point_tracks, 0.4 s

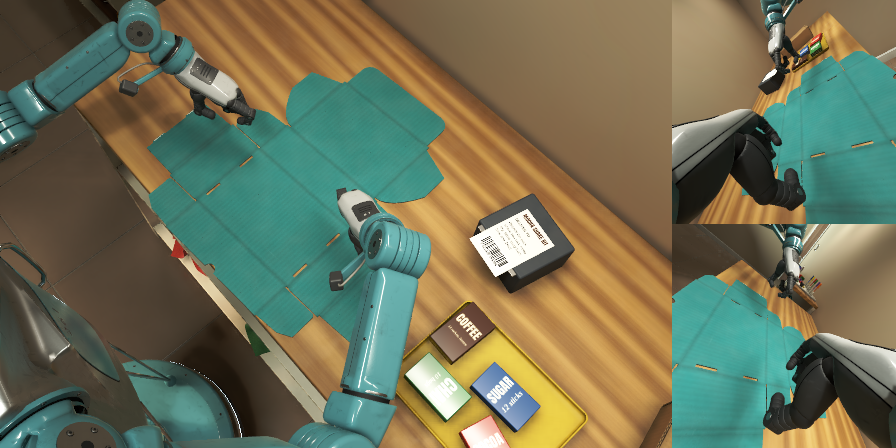R 28 13 1089, -3 34 94, -32 -90 31, 25, tips 16 19 106, 16 75 108, 6 44 74. L -191 -182 1185, 11 46 88, -94 -23 24, 26, tips 17 -18 106, 16 -76 107, 6 -43 75. Base. Camera 1858, -2 -43 -90
0: (356.4, 203.9, 0.976)
1: (356.6, 243.5, 1.082)
2: (347.5, 218.4, 1.096)
3: (0.016, 0.019, 0.106)
4: (0.016, 0.075, 0.108)
5: (0.006, 0.044, 0.074)
10: (208.3, 75.7, 1.079)
11: (215.4, 117.6, 1.190)
12: (238.9, 122.6, 1.179)
13: (0.017, -0.018, 0.106)
14: (0.016, -0.076, 0.107)
15: (0.006, -0.043, 0.075)
base: (0.000, 0.000, 0.000)

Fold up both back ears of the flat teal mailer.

0: (391.2, 206.3, 1.046)
1: (389.0, 241.8, 1.153)
2: (377.7, 219.1, 1.166)
10: (233.3, 72.8, 1.161)
11: (239.2, 112.0, 1.273)
12: (260.3, 118.2, 1.259)
